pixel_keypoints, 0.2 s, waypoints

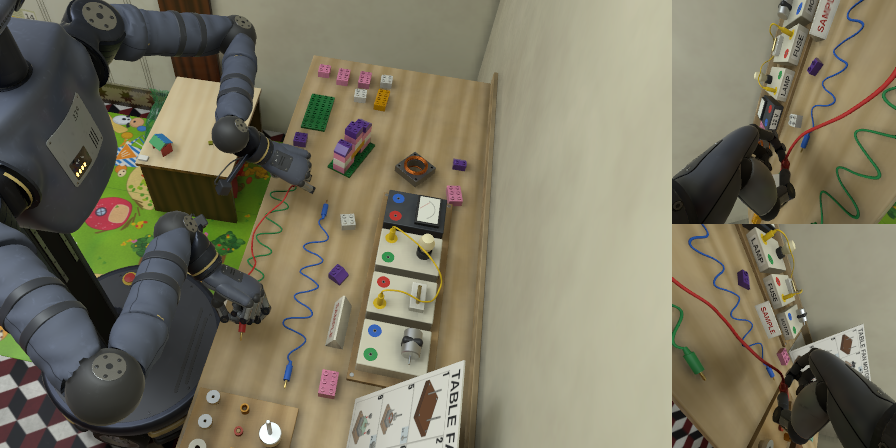R -171 188 1097, -3 91 42, 100 2 3, 2, tips 18 35 106, 18 58 108, 6 45 62, -10 42 55, -22 42 50. L -81 -95 1327, 19 14 97, -90 -37 23, 2, tips 18 -35 106, 22 -57 108, 7 -45 61, -10 -43 55, -22 -42 50. Base. Camera 1104, 4 -58 -81

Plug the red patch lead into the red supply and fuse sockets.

R420555480418633496427632496t501511493i502490495m500500500r499502500l500500500 L459397484467426483472430484t502489494i499510494m500500500r500500500l501500500 B500500500
